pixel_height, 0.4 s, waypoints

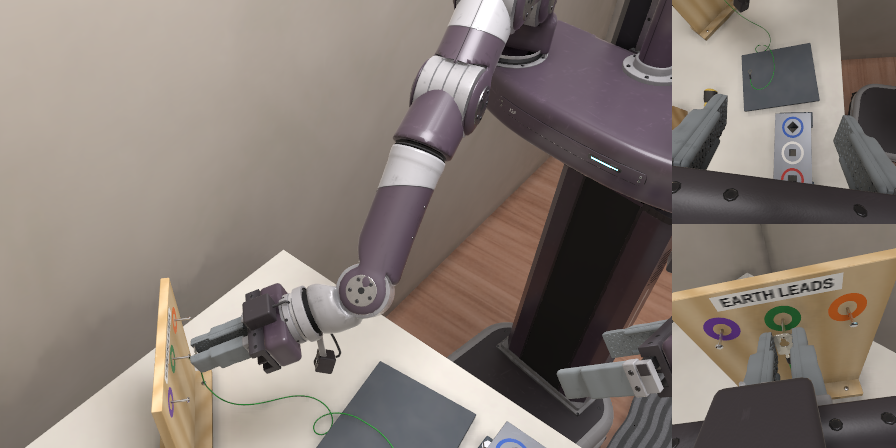R -169 659 456, -92 37 -15, -16 0 99, 16. L 271 545 366, -59 73 35, 72 27 64, 94. Base. Camera 853, 0 69 73, 100 0 0

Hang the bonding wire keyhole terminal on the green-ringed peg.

R197353194500500500485 L596361308500500500500 B500500500
